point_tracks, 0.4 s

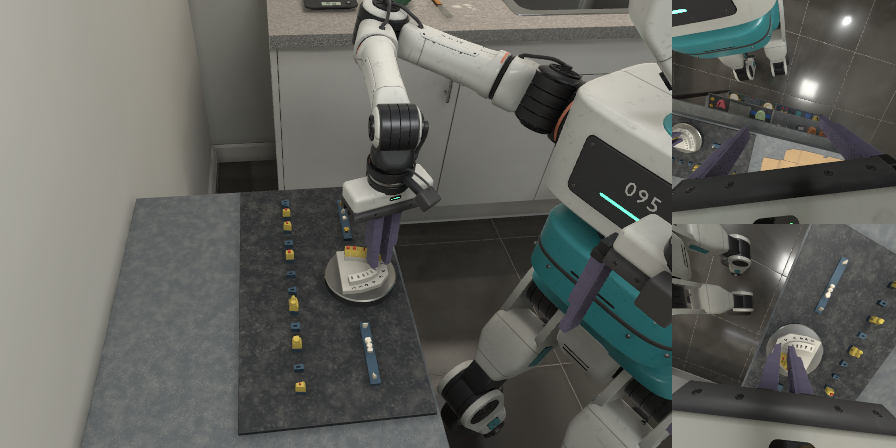R 72 55 883, -3 72 70, -92 25 -30, 13. L 305 153 558, -3 72 70, 51 61 -61, 128. Camera 1584, 3 -72 -70
0: (384.8, 202.7, 0.799)
1: (386.6, 253.1, 0.888)
2: (369.1, 258.4, 0.878)
10: (676.4, 297.1, 0.475)
11: (685.6, 425.5, 0.514)
12: (568.0, 316.7, 0.603)

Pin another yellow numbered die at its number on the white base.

0: (384.0, 206.1, 0.804)
1: (384.5, 256.4, 0.892)
2: (370.3, 260.7, 0.884)
10: (676.5, 297.1, 0.475)
11: (685.6, 425.5, 0.513)
12: (568.0, 316.6, 0.603)
